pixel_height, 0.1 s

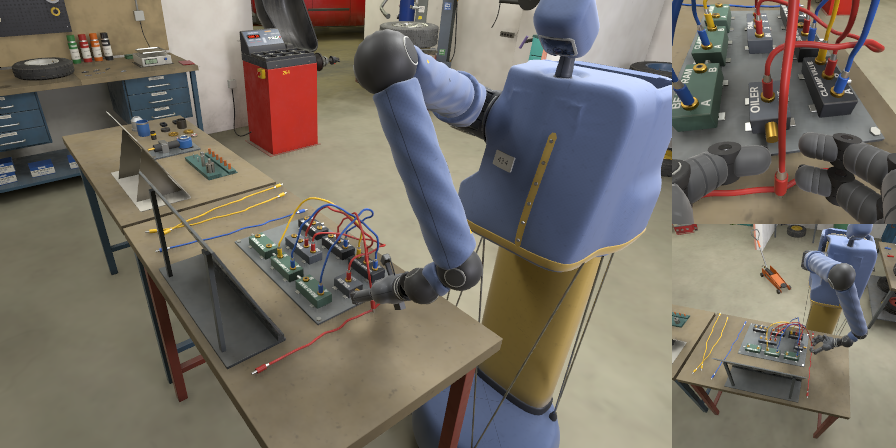R 101 776 957, -34 63 70, 90 1 43, 21, tips 0 -22 159, 15 21 160, -15 21 160. Base. Camera 830, 1 51 86, 100 -1 0

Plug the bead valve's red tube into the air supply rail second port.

R370291054500500500499t500502500i500498500m500498500 B500500500
